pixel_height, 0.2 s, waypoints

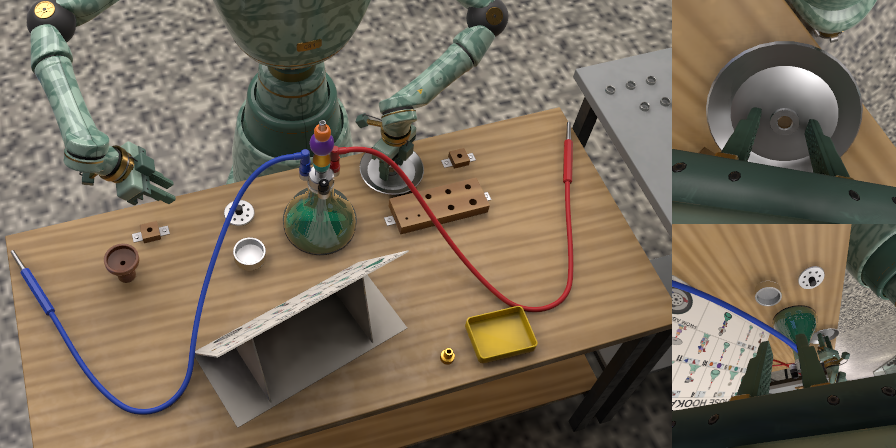R -296 1465 1030, 59 79 13, -21 -1 98, 27. L 186 1705 1278, 2 100 0, 63 -1 78, 50. Base. Camera 1719, 3 84 55, 100 -3 0

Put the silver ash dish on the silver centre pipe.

R166190254499500500501 L391167014500500501460 B500500500
